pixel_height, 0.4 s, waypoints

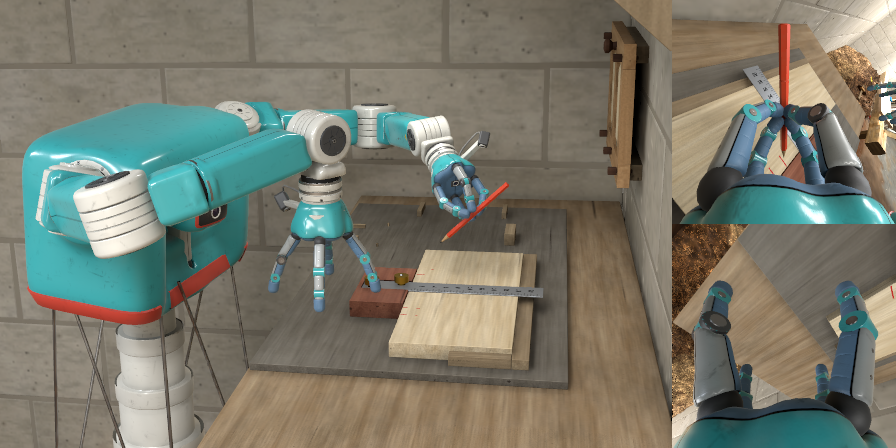R -31 503 1385, 1 100 1, 100 -1 -8, 126, tips 0 -72 124, 72 0 123, 0 72 124, -72 0 123. L 217 497 1716, 26 44 -86, 0 -89 -46, 4, tips 0 8 122, 9 0 123, 0 -9 122, -9 0 122. Base. Camera 645, -1 29 96, 100 3 0

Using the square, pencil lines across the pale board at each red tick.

R337275130500507500472t500515499i480500499m500481499r519500499 L470210147500500500496t500474479i462500461m501537464r536500464
